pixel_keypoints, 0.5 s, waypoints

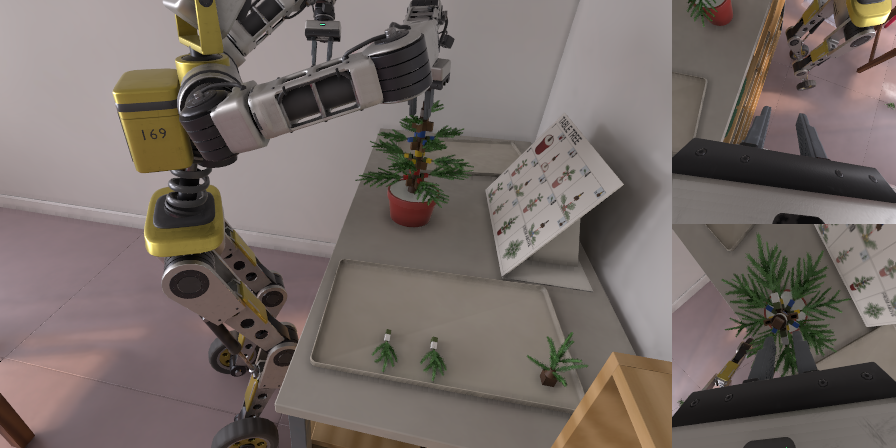R 198 -264 906, 11 70 70, 83 32 -45, 25. L -48 -527 1252, -7 99 8, -99 -8 9, 36. Base. Camera 1376, 1 -83 -56

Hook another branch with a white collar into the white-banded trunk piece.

R593230398582309417594321405 L487200500 B500500500
